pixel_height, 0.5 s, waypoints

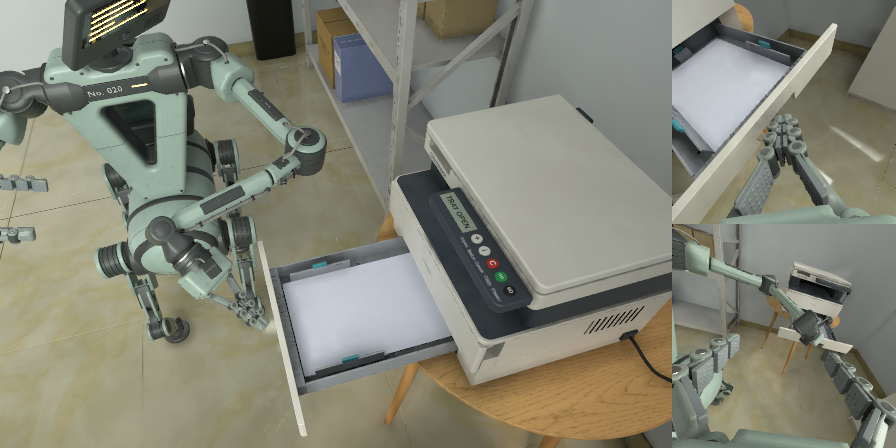R -528 573 560, 92 30 23, 26 -6 -96, 116. L -173 786 455, 65 67 -36, -49 0 -87, 0. Camera 837, -2 75 66, 100 3 0

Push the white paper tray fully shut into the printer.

R041208264 L263318052500499500501
